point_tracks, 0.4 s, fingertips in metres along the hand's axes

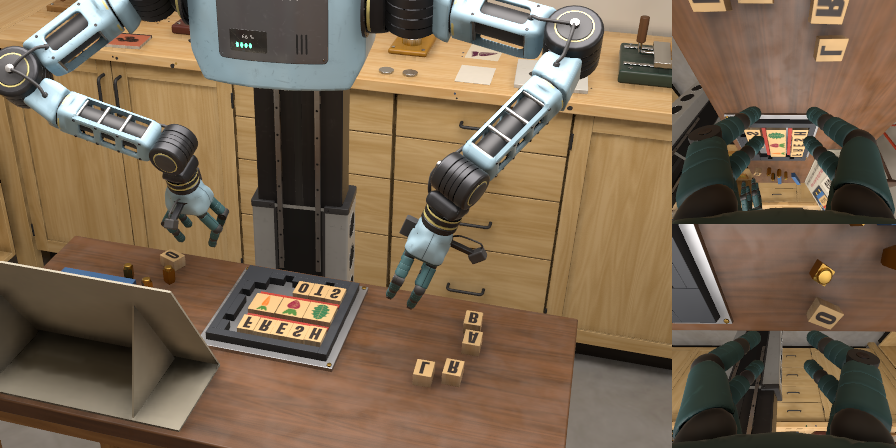R -261 14 1737, 9 65 76, -97 -13 22, 47, tips 19 -32 131, 19 32 131, -19 31 131, -19 -32 131. L 117 102 1501, -32 76 57, -28 49 -82, 47, tips 19 31 131, 19 -32 131, -19 -31 131, -19 31 131. Base. Camera 991, 0 -86 -51
0: (185.1, 187.9, 1.646)
1: (214.9, 232.7, 1.729)
2: (182.0, 227.9, 1.744)
3 thumb: (0.019, -0.032, 0.131)
4 index: (0.019, 0.032, 0.131)
5 middle: (-0.019, 0.031, 0.131)
6 ring: (-0.019, -0.032, 0.131)
10: (433.6, 229.7, 1.433)
11: (401.1, 295.8, 1.474)
12: (409.9, 273.6, 1.528)
13 thumb: (0.019, 0.031, 0.131)
14 index: (0.019, -0.032, 0.131)
15 middle: (-0.019, -0.031, 0.131)
16 ring: (-0.019, 0.031, 0.131)
base: (0.000, 0.000, 0.000)

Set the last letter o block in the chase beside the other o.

0: (152.9, 185.4, 1.678)
1: (186.4, 234.7, 1.745)
2: (162.8, 223.3, 1.781)
4 index: (0.019, 0.031, 0.131)
6 ring: (-0.019, -0.031, 0.131)
10: (433.0, 229.8, 1.433)
11: (400.7, 295.8, 1.474)
12: (409.4, 273.8, 1.528)
13 thumb: (0.019, 0.032, 0.131)
14 index: (0.019, -0.031, 0.131)
15 middle: (-0.019, -0.030, 0.131)
